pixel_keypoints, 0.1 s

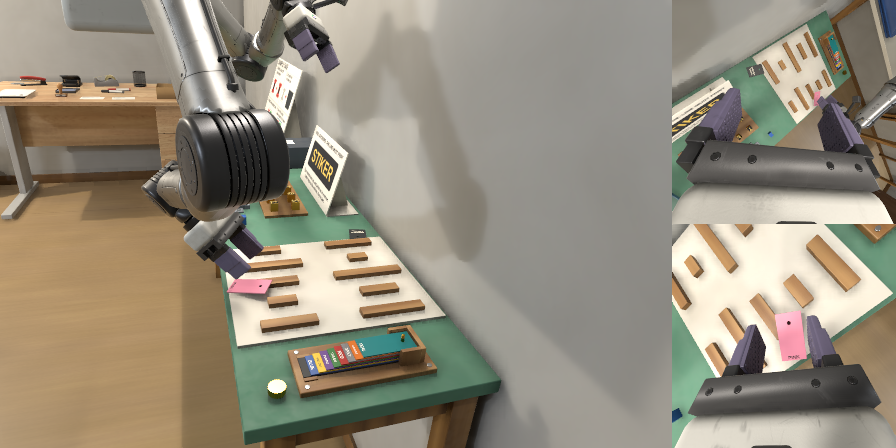R -161 62 808, 67 70 23, -22 49 -84, 52. L -34 -362 987, 41 90 -13, -43 6 -90, 94. Base. Camera 465, 6 -90 -42

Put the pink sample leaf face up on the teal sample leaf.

R361497513417551513402585514 L462182500 B500500500
